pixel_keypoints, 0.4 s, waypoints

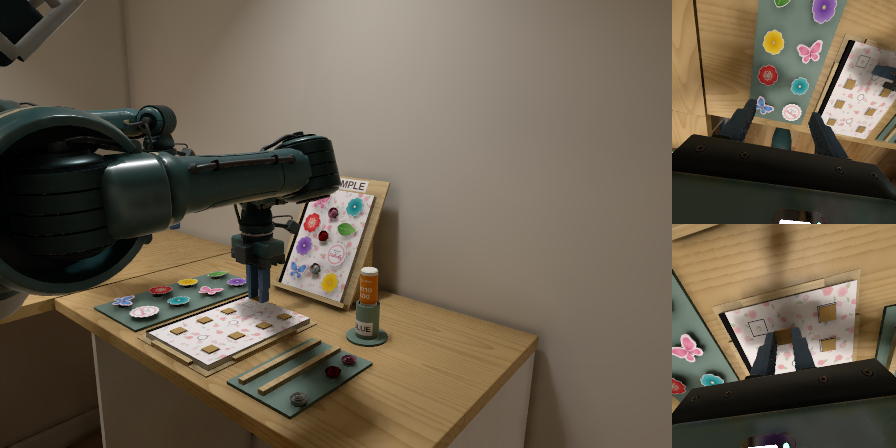R -159 145 1010, -1 97 23, 77 16 -62, 21. L -368 -8 1047, -2 97 23, 77 16 -61, 72. Base. Camera 419, 2 -97 -23

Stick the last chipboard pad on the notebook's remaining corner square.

R413522531409599529420605534 L324408500340497500316488500 B500500500
